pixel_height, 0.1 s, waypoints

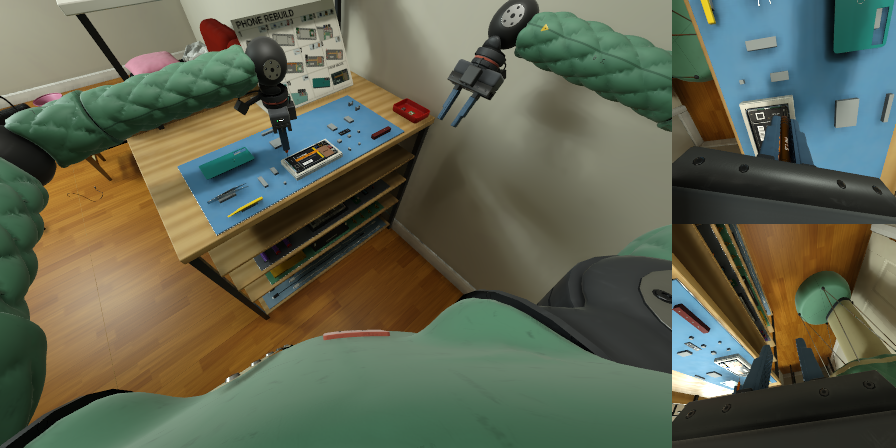R 306 349 573, -39 87 -31, 62 0 -79, 34. L -151 421 562, 0 100 0, -29 1 96, 12. Base. Camera 506, 0 83 55, 100 0 0

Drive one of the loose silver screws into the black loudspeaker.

R448118157499500501500 L284144082500504500488 B500500500
